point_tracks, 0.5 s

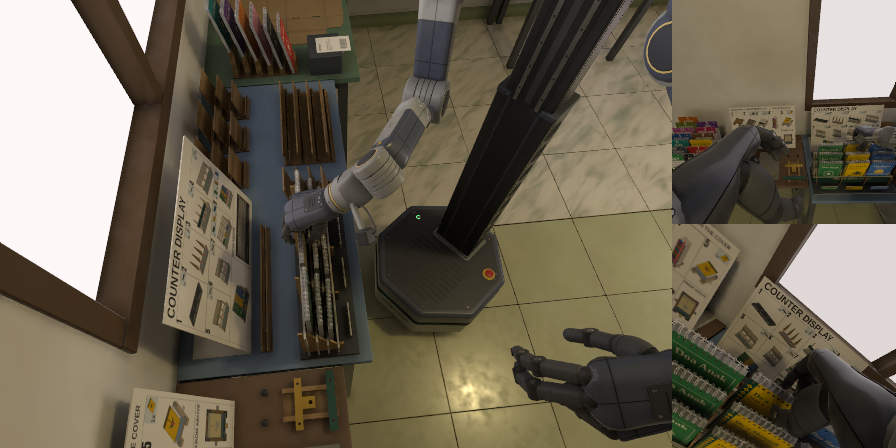R -71 32 824, -16 50 85, -98 1 -18, 10, tips 15 29 124, 15 65 125, 7 44 74, -10 41 66, -21 39 59. L 237 138 451, -28 -1 96, 91 -31 26, 57, tips 15 -11 124, 24 -82 125, 6 -83 125, -10 -40 66, -22 -39 60. Base. Camera 1750, -1 -49 -87
0: (305.8, 207.3, 0.722)
1: (307.6, 238.7, 0.827)
2: (292.8, 238.9, 0.821)
3: (0.015, 0.029, 0.124)
4: (0.015, 0.065, 0.125)
5: (0.007, 0.044, 0.074)
6: (-0.010, 0.041, 0.066)
7: (-0.021, 0.039, 0.059)
10: (662.3, 392.4, 0.336)
11: (574.8, 334.4, 0.461)
12: (521.2, 361.3, 0.441)
13: (0.015, -0.011, 0.124)
14: (0.024, -0.082, 0.125)
15: (0.006, -0.083, 0.125)
16: (-0.010, -0.040, 0.066)
17: (-0.022, -0.039, 0.060)
base: (0.000, 0.000, 0.000)

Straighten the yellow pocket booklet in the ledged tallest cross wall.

0: (305.8, 207.4, 0.722)
1: (305.2, 238.9, 0.826)
2: (295.4, 239.0, 0.822)
3: (0.015, 0.037, 0.124)
4: (0.016, 0.057, 0.125)
10: (662.4, 391.9, 0.336)
11: (574.9, 334.1, 0.461)
12: (521.3, 360.9, 0.441)
17: (-0.021, -0.039, 0.060)
